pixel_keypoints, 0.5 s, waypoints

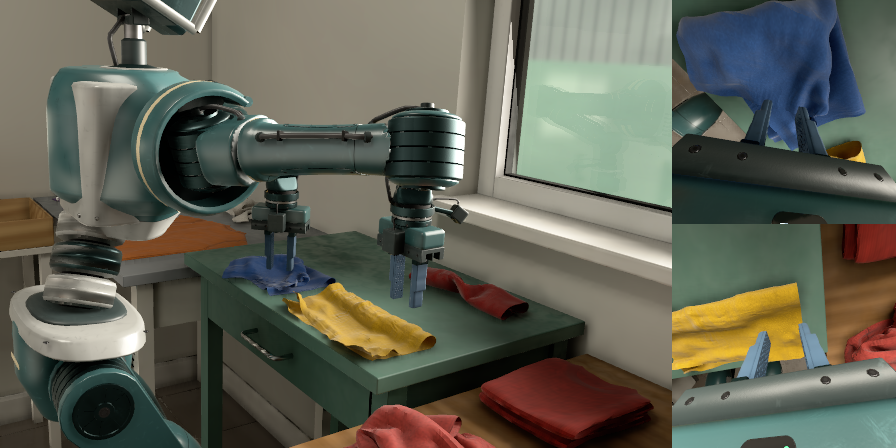R 114 116 1150, -4 97 24, 56 22 -79, 38. L -115 81 1453, -4 97 24, 98 8 -16, 31. Base. Camera 1291, 4 -97 -24

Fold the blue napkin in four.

R574498500 L434469503444556503421553503
